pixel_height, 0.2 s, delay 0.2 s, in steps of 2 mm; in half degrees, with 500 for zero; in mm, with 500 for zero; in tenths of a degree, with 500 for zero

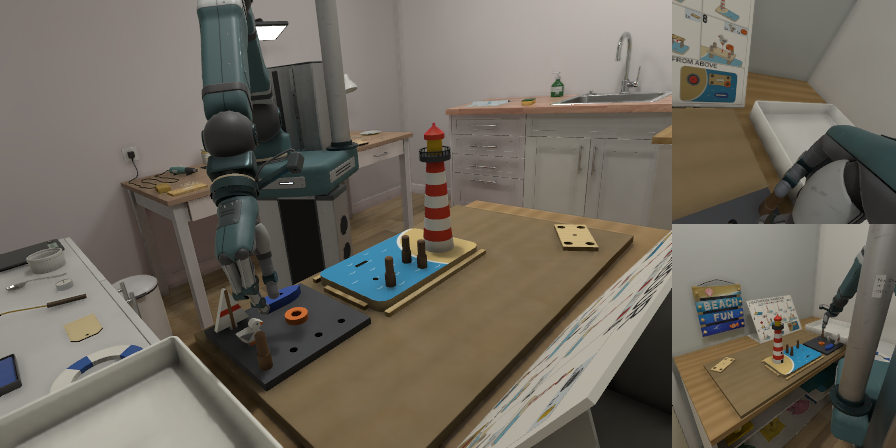R -124 266 482, 23 97 -4, -20 1 -98, 11, tips 15 28 125, 15 65 125, 6 44 74. Base. Camera 1239, -4 34 94, 99 12 0

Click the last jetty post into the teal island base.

R243311484498509497501t500500500i500500500m500500500 B500500500
